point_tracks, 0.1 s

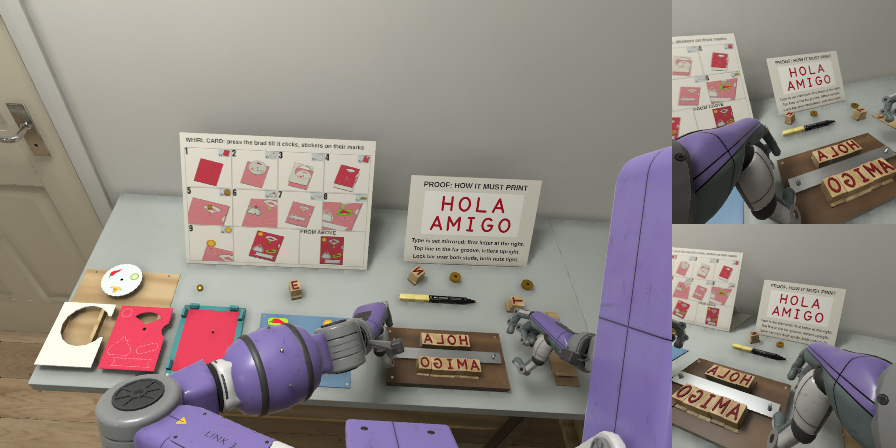R 338 239 913, -51 56 66, 5 -74 67, 32, tips 16 14 108, 16 79 109, 6 44 74, -10 40 66. L 108 227 913, 43 62 65, -4 74 -67, 32, tips 16 -14 108, 16 -79 109, 6 -43 74, -10 -40 66. Base. Camera 894, 5 -67 -74
0: (559.9, 320.2, 0.835)
1: (512.0, 359.0, 0.896)
2: (506.6, 334.3, 0.931)
3: (0.016, 0.014, 0.108)
4: (0.016, 0.079, 0.109)
5: (0.006, 0.044, 0.074)
6: (-0.010, 0.040, 0.066)
10: (366.6, 309.0, 0.835)
11: (391.0, 352.4, 0.896)
12: (390.0, 328.1, 0.931)
13: (0.016, -0.014, 0.108)
14: (0.016, -0.079, 0.109)
15: (0.006, -0.043, 0.074)
16: (-0.010, -0.040, 0.066)
base: (0.000, 0.000, 0.000)

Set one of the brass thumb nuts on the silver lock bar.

0: (563.6, 317.5, 0.829)
1: (515.1, 356.8, 0.891)
2: (509.5, 331.9, 0.926)
5: (0.006, 0.043, 0.073)
10: (364.9, 306.4, 0.830)
11: (389.6, 350.4, 0.891)
12: (388.7, 326.0, 0.926)
13: (0.016, -0.015, 0.108)
14: (0.016, -0.080, 0.109)
15: (0.006, -0.044, 0.073)
